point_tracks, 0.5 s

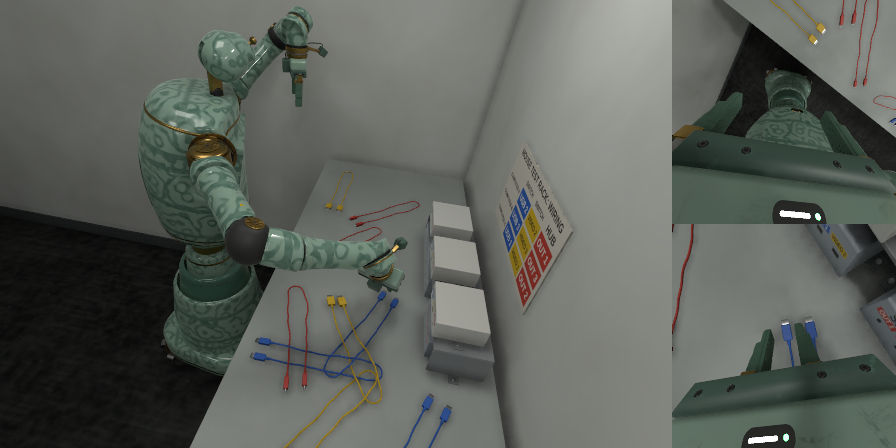R 132 167 1014, 19 44 88, 85 37 -37, 30. L -128 -419 1199, -7 79 61, 18 61 -77, 110. Base. Camera 793, 7 -79 -60
0: (378.9, 268.7, 0.909)
1: (374.6, 279.3, 1.023)
2: (391.0, 287.0, 1.005)
10: (296.1, 55.9, 1.126)
11: (297.9, 102.0, 1.149)
12: (294.1, 88.6, 1.249)
base: (0.000, 0.000, 0.000)

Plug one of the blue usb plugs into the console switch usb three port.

0: (378.8, 271.5, 0.912)
1: (374.4, 281.9, 1.026)
2: (390.8, 289.6, 1.008)
10: (296.1, 55.8, 1.127)
11: (297.9, 102.0, 1.149)
12: (294.1, 88.5, 1.250)
